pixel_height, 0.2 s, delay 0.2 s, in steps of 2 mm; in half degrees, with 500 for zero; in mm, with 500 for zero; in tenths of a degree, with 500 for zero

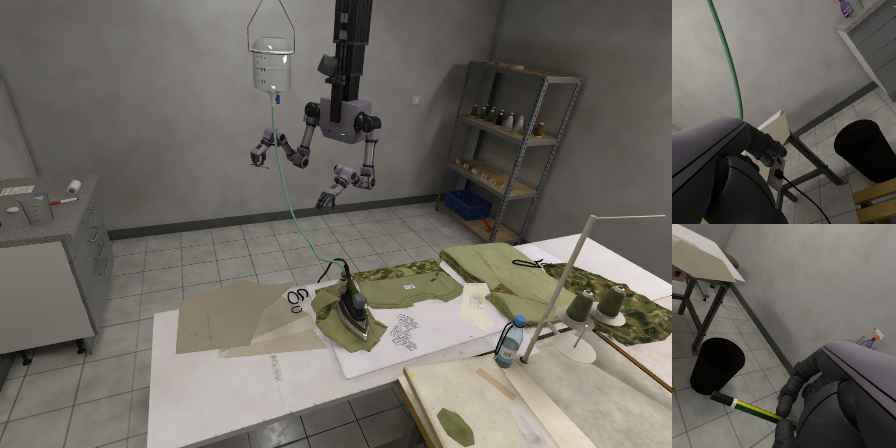R -421 855 2149, -8 99 -11, -58 -14 -80, 0, tips 15 38 108, 21 53 110, 5 45 65, -12 42 58, -28 39 52. L 11 911 1771, -15 95 -26, 74 28 61, 96, tips 15 12 123, 26 -105 124, 5 -106 125, -16 -106 122, -40 -102 103. Base. Camera 1890, 4 50 87, 100 -7 0

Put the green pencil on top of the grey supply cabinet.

R257166518500500500500t501505498i500495497m500500500r500500500l500500500 L325206489500500500500t500500500i500500500m500500500 B476409425
